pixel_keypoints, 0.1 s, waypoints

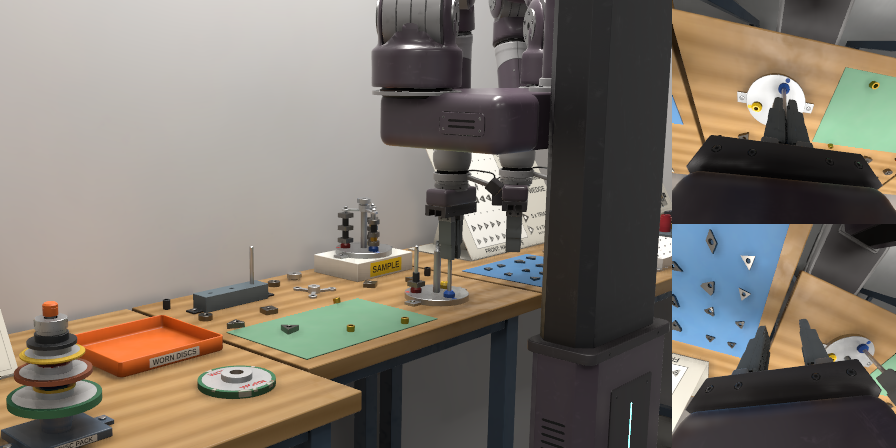R 360 40 1827, -1 98 18, -22 17 -96, 43. L 216 53 1699, 0 98 18, -71 13 -69, 7. Base. Camera 446, 0 -98 -17

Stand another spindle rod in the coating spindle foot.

R679440500677523500674532500 L614458502609552503616550500 B500500500
